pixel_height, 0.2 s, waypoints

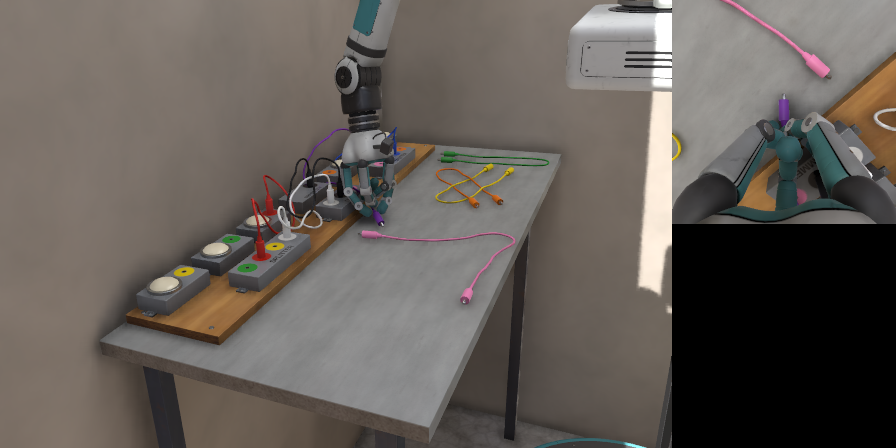R 53 445 1148, 9 97 -24, -82 21 54, 21, tips 0 20 115, -4 5 131, 9 11 147, 15 -16 89, -14 -4 147. Base. Camera 473, -2 38 92, 100 5 0

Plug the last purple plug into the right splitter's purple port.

R374207028500500500503t500505495i489501488m499501499r497499504l500500499
